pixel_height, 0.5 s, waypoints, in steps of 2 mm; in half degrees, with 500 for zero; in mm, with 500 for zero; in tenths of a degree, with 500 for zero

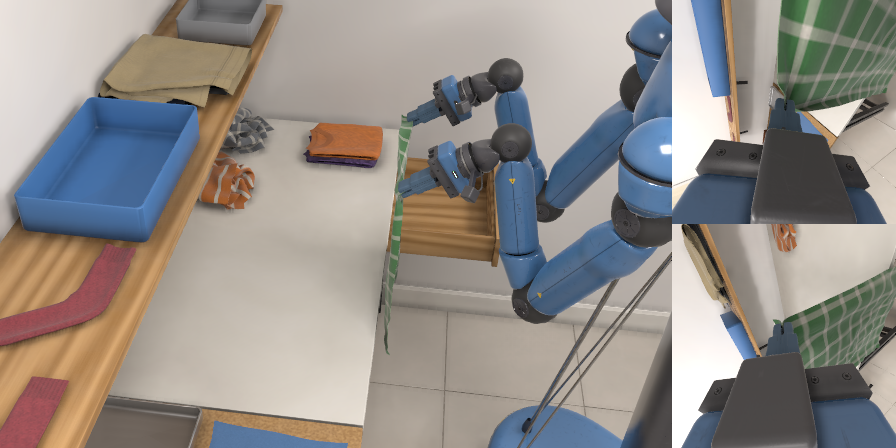R 192 936 1591, -83 54 10, 54 84 -7, 2. L 155 928 1307, -83 55 11, 54 84 -7, 2. Base. Camera 2083, 1 62 79, 100 -2 0

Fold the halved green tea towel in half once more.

R413121569500500499498 L405191573500499498498 B500500500
